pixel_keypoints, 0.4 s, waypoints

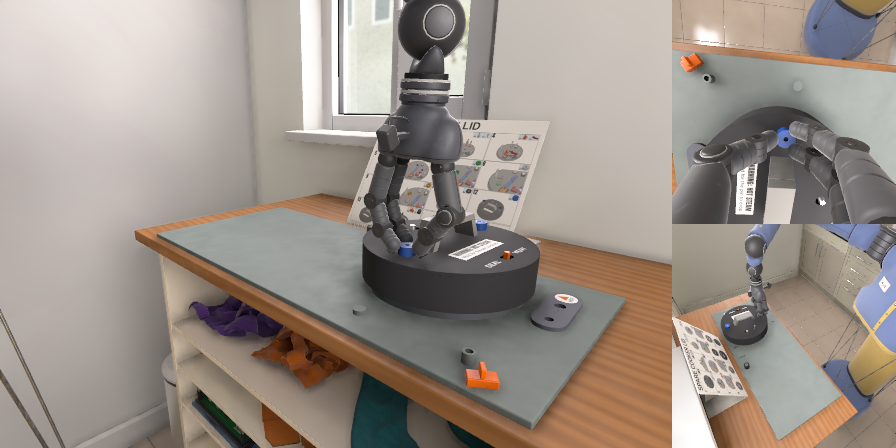R 101 20 566, -4 95 32, -72 -25 65, 12, tips 0 -19 176, 15 16 177, -15 16 178. Base. Camera 278, -1 -96 -27

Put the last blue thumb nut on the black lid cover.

R577393477572526499570516494t500508497i500495498m500493498 B500500500
